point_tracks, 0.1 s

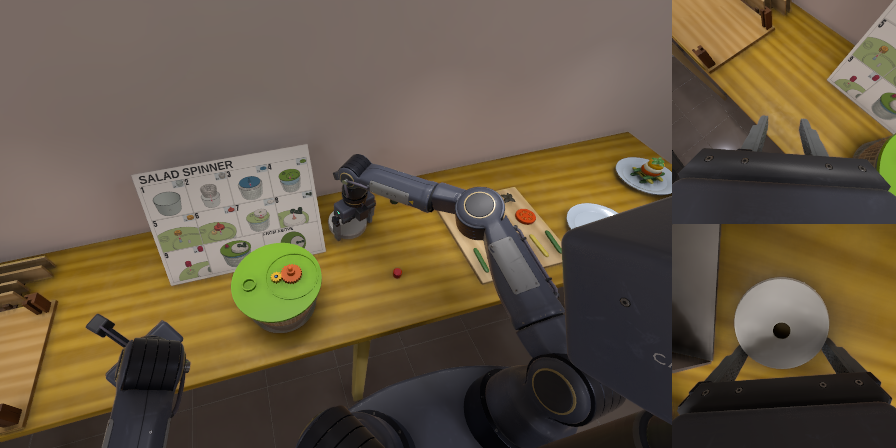R 53 9 1059, 2 63 77, 81 -46 36, 108. L -364 239 663, -51 21 83, 57 -64 51, 45. Base. Camera 840, -2 -64 -77
0: (353.5, 198.6, 0.966)
1: (335.4, 236.1, 1.036)
2: (369.2, 216.5, 1.082)
10: (146.0, 356.4, 0.563)
11: (156.3, 335.6, 0.680)
12: (127.0, 364.1, 0.647)
base: (0.000, 0.000, 0.000)

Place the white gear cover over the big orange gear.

0: (353.5, 198.6, 0.966)
1: (335.6, 235.8, 1.037)
2: (369.1, 216.7, 1.081)
10: (146.1, 356.3, 0.563)
11: (156.4, 335.5, 0.680)
12: (127.1, 364.0, 0.647)
